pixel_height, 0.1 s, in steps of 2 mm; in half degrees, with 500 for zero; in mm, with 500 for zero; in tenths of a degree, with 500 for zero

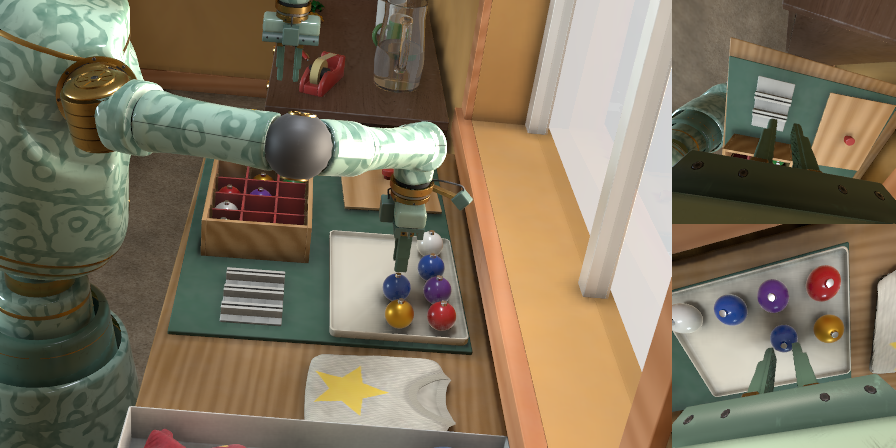R 192 914 1446, 0 100 0, 1 0 -100, 24. L -23 809 1946, 0 100 0, 100 0 1, 20. Base. Camera 1768, 5 51 86, 100 -9 0

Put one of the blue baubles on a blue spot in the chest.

R398267418500500500500 L287073479 B500500500
